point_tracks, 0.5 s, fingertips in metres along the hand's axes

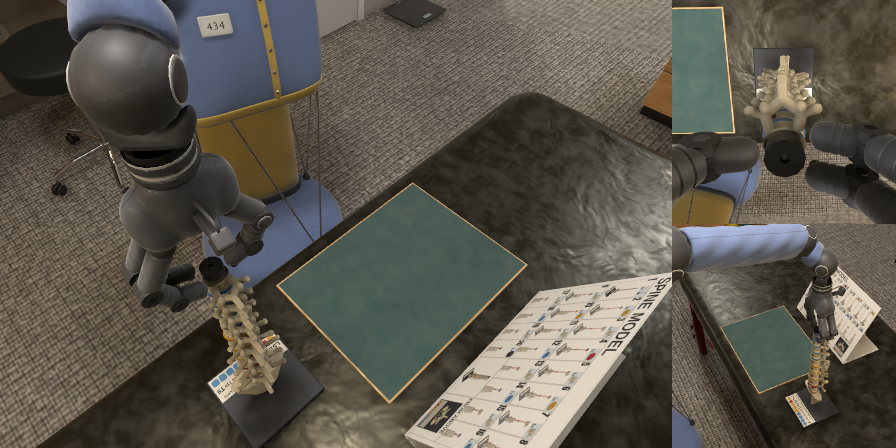R -143 57 541, 2 60 80, -79 50 -36, 32, tips 0 -28 159, 15 26 160, -15 26 160. Base. Camera 1551, -3 -61 -79
0: (184.6, 206.9, 0.446)
1: (232.6, 259.9, 0.550)
2: (193.4, 283.6, 0.532)
3 thumb: (0.000, -0.028, 0.159)
4 index: (0.015, 0.026, 0.160)
5 middle: (-0.015, 0.026, 0.160)
base: (0.000, 0.000, 0.000)

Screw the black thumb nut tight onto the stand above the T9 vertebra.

0: (184.8, 206.2, 0.446)
1: (224.0, 253.6, 0.556)
2: (202.2, 289.4, 0.526)
4 index: (0.015, 0.026, 0.159)
